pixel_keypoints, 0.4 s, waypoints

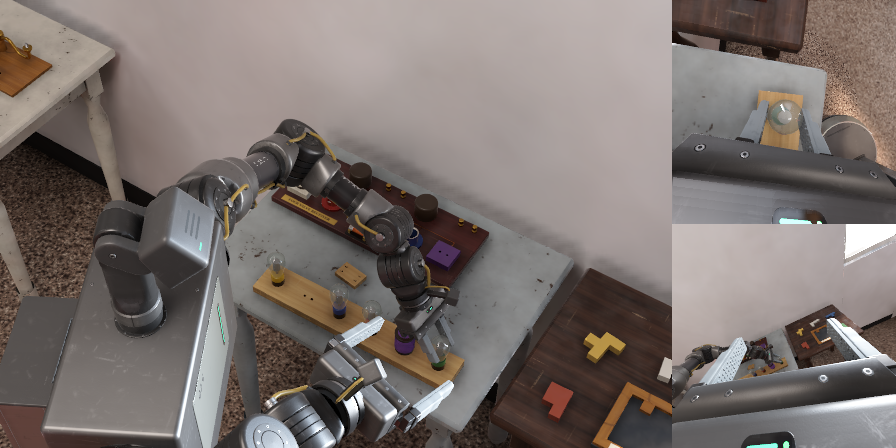R 90 167 1271, 66 -32 68, 69 62 -38, 110. L 208 249 2036, 41 80 45, -63 60 -50, 41. Base. Camera 1798, -1 -65 -76

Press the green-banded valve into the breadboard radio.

R508761500 L580609495595692496611665495 B500500500
